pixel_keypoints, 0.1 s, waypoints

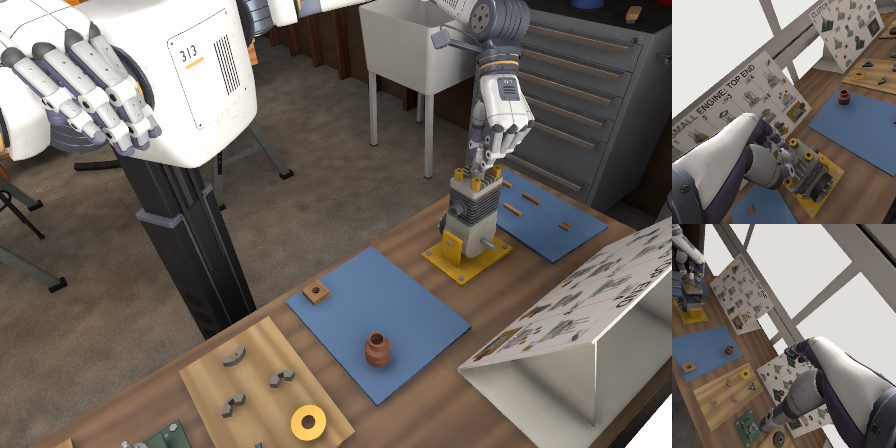R -221 -96 402, 11 74 66, 91 20 -37, 96, tips 15 -12 123, 21 106 124, 4 106 125, -13 107 122, -28 104 102. L 246 -109 740, -10 76 64, -19 -65 74, 8, tips 16 -30 124, 16 -62 125, 7 -45 64, -10 -42 57, -22 -41 51. Base. Camera 668, -10 -74 -67

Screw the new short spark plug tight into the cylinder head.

R189137502 L667313478644400492640409504t499493498i501507499m500500500r500500500l500500500 B500500500
